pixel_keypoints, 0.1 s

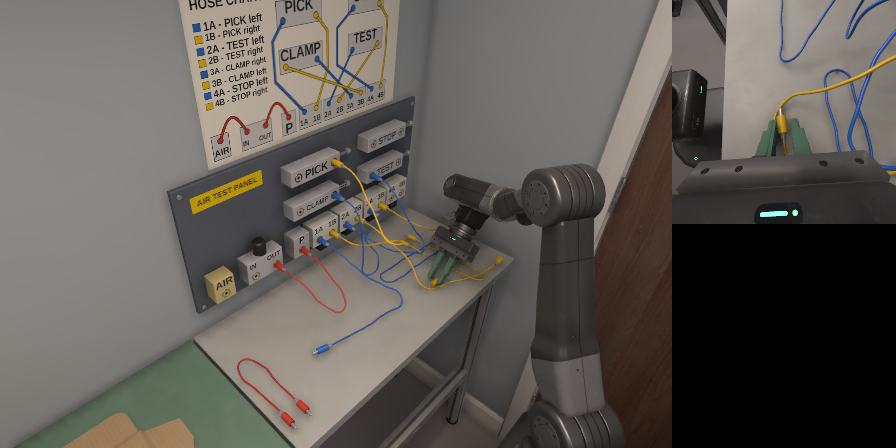R 260 136 1178, -46 88 11, -67 -43 61, 19. Base. Camera 804, 0 -82 -57

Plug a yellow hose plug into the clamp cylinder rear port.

R621517502605583502593572502 B500500500
